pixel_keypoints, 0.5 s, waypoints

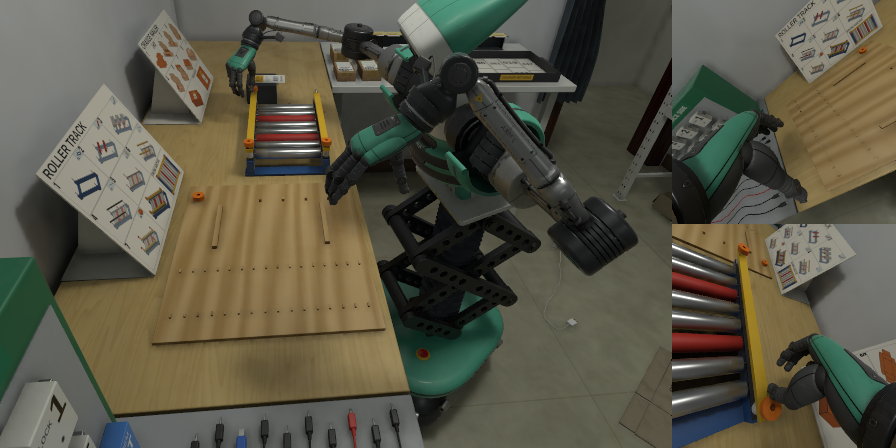R -304 -446 1512, -5 78 62, -52 51 -69, 31, tips 21 24 124, 24 70 126, 6 70 126, -10 40 66, -21 39 60. L 53 -58 735, -4 79 62, 99 -4 11, 96, tips 15 12 123, 21 -106 124, 4 -106 125, -13 -107 122, -28 -104 102. Base. Camera 710, 4 -78 -62

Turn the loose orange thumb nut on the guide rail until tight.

R412241519420291521409299517t490498500m500500500r500500499l500500500 L537344501565444501495447501 B500500500
